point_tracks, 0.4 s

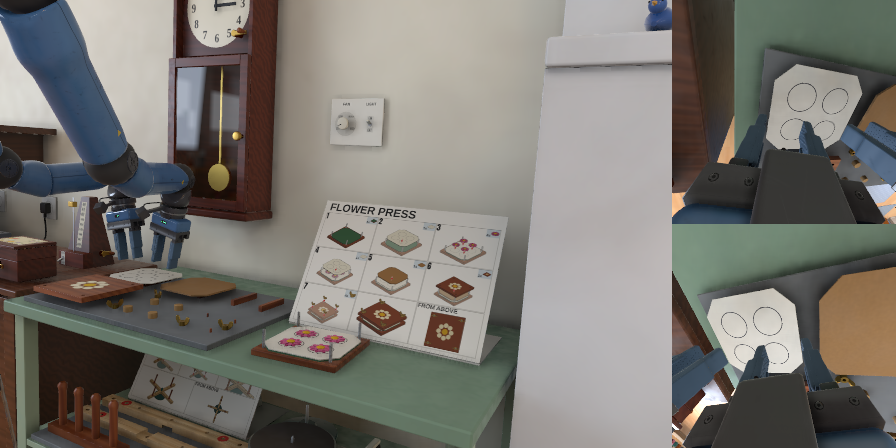R -450 96 1432, -23 95 21, 85 31 -44, 47. L -563 83 1493, 13 99 2, 87 -11 -48, 47. Base. Camera 1105, 5 -99 -12
0: (171.1, 215.9, 1.407)
1: (154.5, 255.2, 1.447)
2: (172.5, 263.7, 1.418)
10: (123.0, 210.0, 1.491)
11: (137.5, 252.5, 1.477)
12: (120.9, 254.4, 1.509)
base: (0.000, 0.000, 0.000)

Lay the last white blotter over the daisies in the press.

0: (171.4, 223.7, 1.409)
1: (154.8, 262.7, 1.449)
2: (172.7, 271.3, 1.420)
10: (123.2, 217.3, 1.492)
11: (137.8, 259.8, 1.478)
12: (121.1, 261.6, 1.511)
